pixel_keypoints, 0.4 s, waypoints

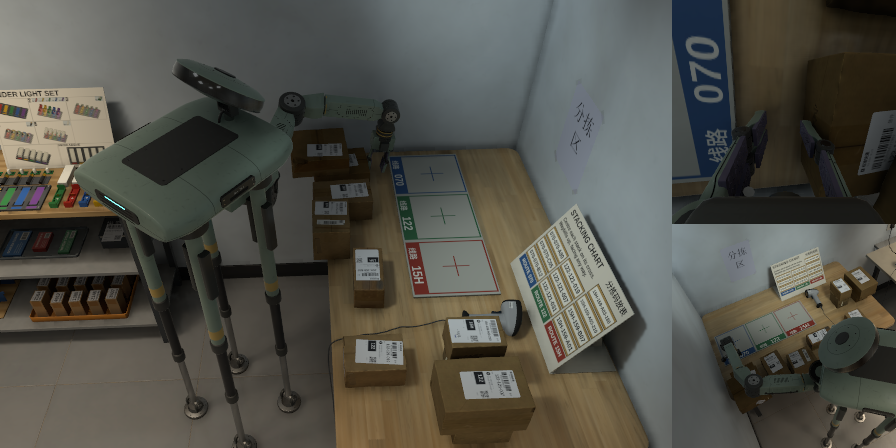R 156 -230 2274, -16 73 66, -98 -3 -20, 44. Base. Camera 1438, -1 -73 -69

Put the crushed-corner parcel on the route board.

R548368495551407496533405495 B500500500
